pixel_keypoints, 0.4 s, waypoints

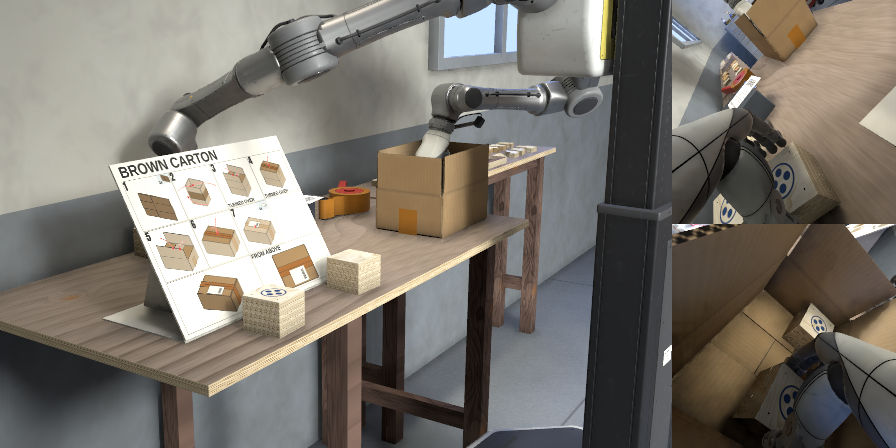R 247 -85 2117, 5 87 50, -57 43 -70, 68, tips 12 9 134, 26 93 136, 7 94 135, -12 93 131. L -255 9 1780, -9 95 31, -68 17 -72, 93, tips 10 3 133, 25 -106 135, 7 -106 135, -12 -106 131. Base. Camera 485, 0 -97 -24

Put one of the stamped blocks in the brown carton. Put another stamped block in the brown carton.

R597391501602447499589464504t497520498i499489500m500493499r501497500 L382424500t500500500i500500500m500500500r500500500 B500500500
